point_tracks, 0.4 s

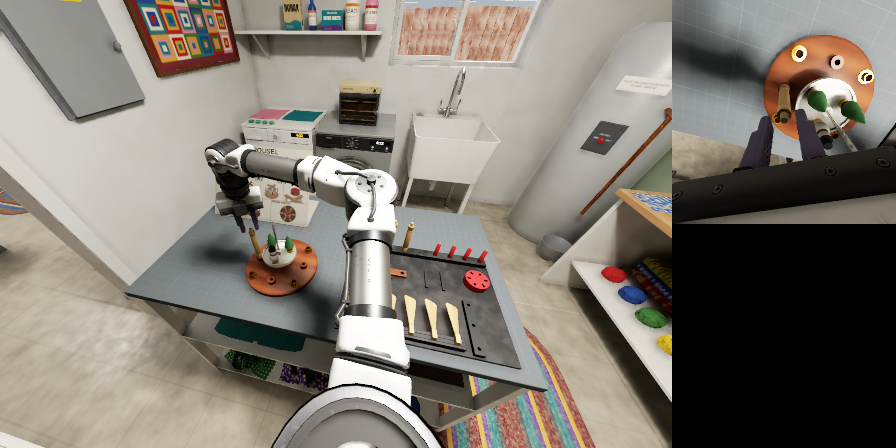R -260 8 673, 0 75 67, 95 -21 23, 28. Base. Camera 1441, 0 -75 -66
0: (236.9, 192.2, 0.593)
1: (240.2, 227.3, 0.668)
2: (256.7, 224.0, 0.679)
base: (0.000, 0.000, 0.000)

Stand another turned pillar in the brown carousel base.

0: (253.1, 175.5, 0.577)
1: (254.7, 213.4, 0.652)
2: (271.3, 210.2, 0.663)
